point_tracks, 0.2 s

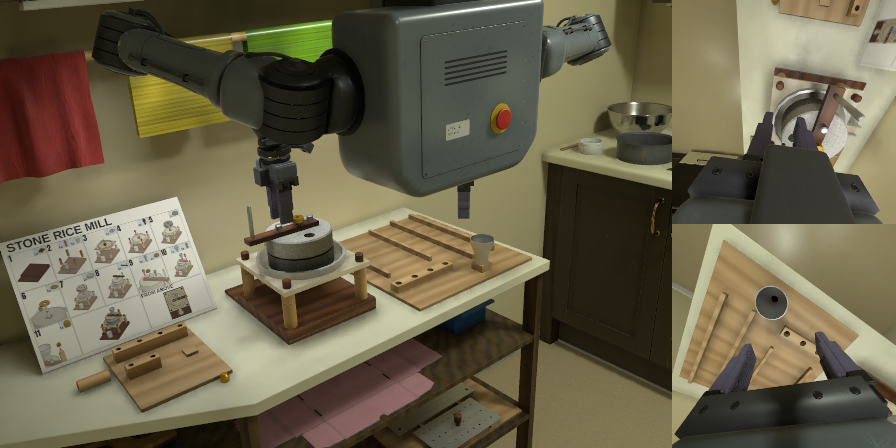R 327 -43 1614, 7 92 38, -19 38 -91, 84. L -117 -19 1351, 7 92 38, -55 -28 79, 31. Base. Camera 776, -6 -93 -37
0: (463.1, 161.0, 1.569)
1: (462.9, 199.1, 1.661)
2: (462.7, 213.6, 1.567)
10: (274.5, 160.3, 1.306)
11: (274.9, 210.9, 1.371)
12: (286.5, 217.3, 1.331)
base: (0.000, 0.000, 0.000)

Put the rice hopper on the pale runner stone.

0: (475.7, 172.0, 1.583)
1: (477.9, 209.2, 1.673)
2: (472.0, 223.9, 1.584)
10: (254.5, 166.0, 1.275)
11: (255.6, 217.6, 1.340)
12: (267.3, 224.2, 1.300)
